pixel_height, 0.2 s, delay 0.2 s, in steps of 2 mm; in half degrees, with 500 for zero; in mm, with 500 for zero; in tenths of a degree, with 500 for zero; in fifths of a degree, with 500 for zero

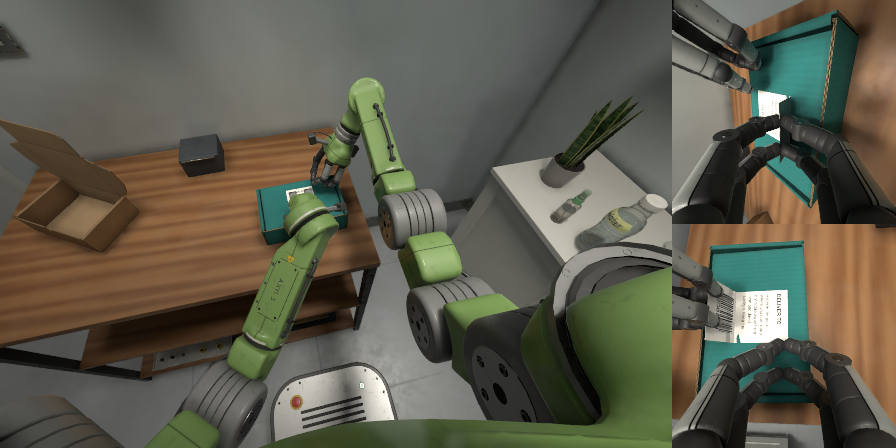R -45 574 534, -45 88 -15, -26 3 97, 0, tips 19 -6 146, 18 7 146, -18 6 145, -18 -8 145. L -87 567 431, -18 70 69, 17 71 -68, 0, tips 19 3 146, 18 -9 145, -18 -9 145, -18 4 145. Base. Head -12 56. Camera 1469, 0 83 56, 100 0 0

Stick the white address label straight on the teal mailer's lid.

R319180447499500500500t500502498i500496498m500498500r500502500 L302208449500500500501t500497499i500504499m500504499r500496499 B500500500
